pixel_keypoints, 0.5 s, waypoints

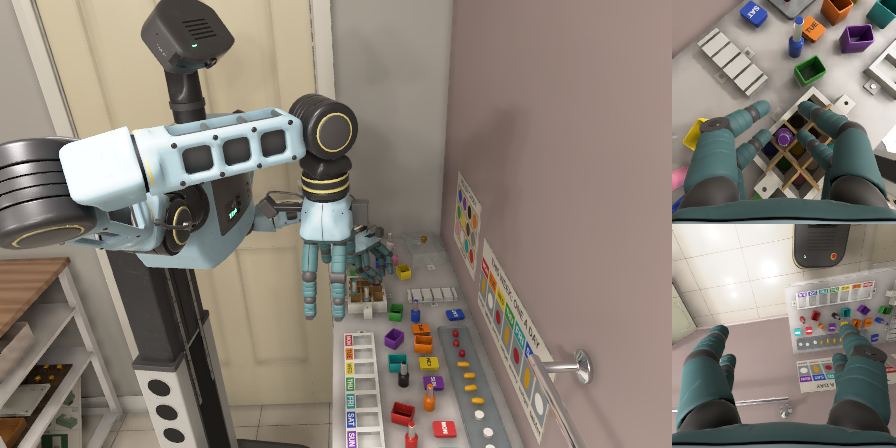R -5 79 658, 5 88 47, 14 -47 87, 112, tips 19 -66 131, 19 66 131, -19 66 131, -19 -66 131. L 126 143 1338, 45 89 1, -71 37 -60, 28, tips 18 22 131, 19 -22 131, -19 -23 131, -19 23 131. Base. Camera 831, -5 -88 -46

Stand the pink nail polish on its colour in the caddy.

R490467500 L527494507539556505552544508t500500500i500500500m500500500r500500500 B500500500
